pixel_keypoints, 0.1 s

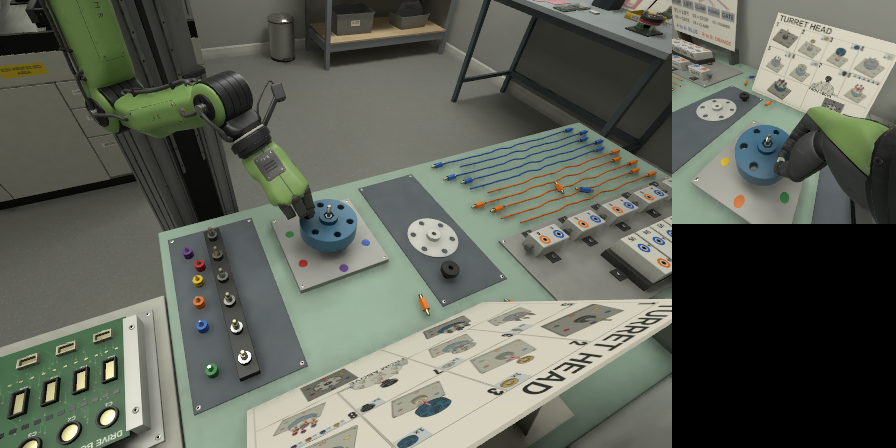R -54 -27 593, 24 51 83, 52 65 -55, 1, tips 15 35 124, 16 56 126, 7 45 63, -10 42 56. Base. Camera 1365, 5 -67 -74

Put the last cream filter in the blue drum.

R445417509468476505472484510t501510497i501490497m500500500r500499501
